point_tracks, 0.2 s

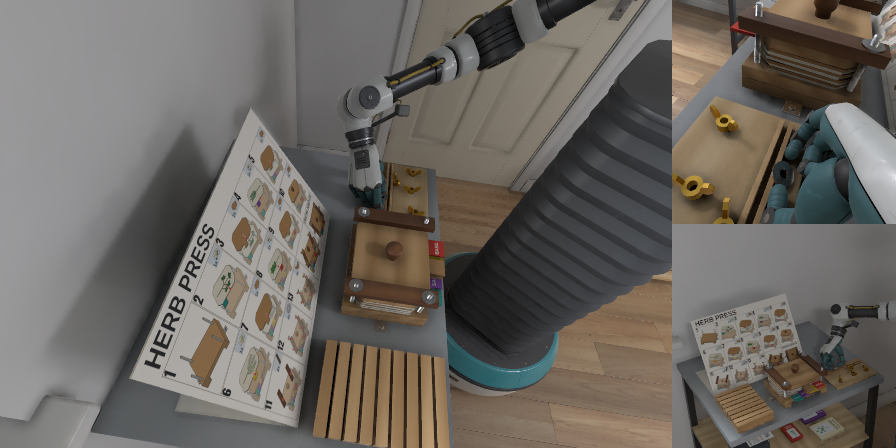R 113 -59 798, 38 60 70, -15 79 -59, 16, tips 17 25 107, 17 68 108, 7 44 74, -10 40 66, -22 39 59. Base. Camera 608, 8 -59 -80
0: (366.3, 161.9, 0.714)
1: (382.5, 192.8, 0.809)
2: (381.5, 203.9, 0.788)
3: (0.017, 0.025, 0.107)
4: (0.017, 0.068, 0.108)
5: (0.007, 0.044, 0.074)
6: (-0.010, 0.040, 0.066)
7: (-0.022, 0.039, 0.059)
base: (0.000, 0.000, 0.000)

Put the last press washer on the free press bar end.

0: (366.2, 161.9, 0.714)
1: (382.3, 193.9, 0.807)
2: (381.6, 202.7, 0.790)
3: (0.017, 0.030, 0.107)
4: (0.018, 0.063, 0.108)
7: (-0.021, 0.039, 0.059)
